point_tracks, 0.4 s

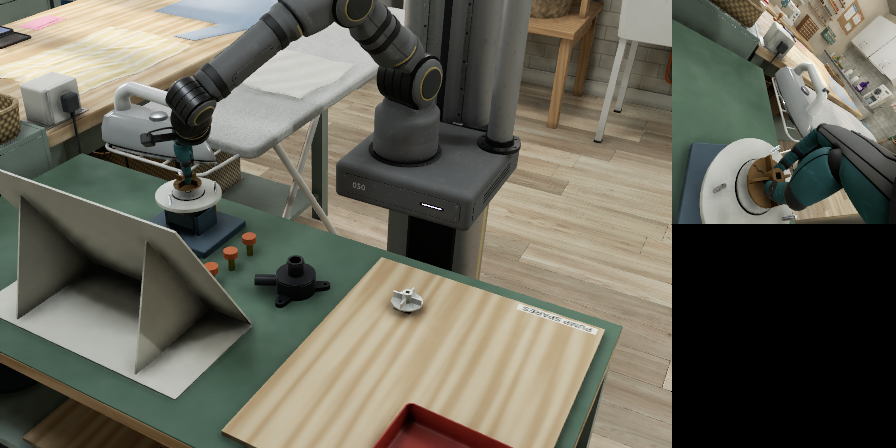R -273 -90 1429, -1 85 53, -27 -52 81, 5, tips 13 25 104, 13 49 106, 6 36 57. Base. Camera 811, 1 -85 -53
0: (179.4, 113.4, 1.365)
1: (186.7, 176.8, 1.419)
2: (185.2, 170.6, 1.439)
3: (0.013, 0.025, 0.104)
4: (0.013, 0.049, 0.106)
5: (0.006, 0.036, 0.057)
base: (0.000, 0.000, 0.000)

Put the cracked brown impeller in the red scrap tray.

0: (201.2, 112.3, 1.309)
1: (209.0, 177.5, 1.365)
2: (204.7, 172.7, 1.380)
3: (0.014, 0.031, 0.103)
4: (0.014, 0.041, 0.104)
5: (0.006, 0.036, 0.054)
